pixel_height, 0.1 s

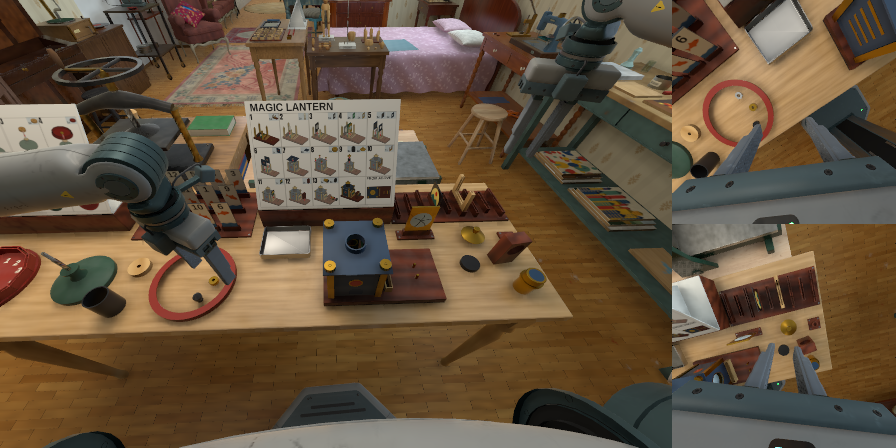R 418 308 487, 0 100 0, 94 0 -35, 34. L -263 449 258, 1 100 1, 91 -1 -42, 82. Base. Camera 618, 0 76 65, 100 0 0

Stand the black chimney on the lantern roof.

R519147310500500500500 L172273153500477501500 B500500500
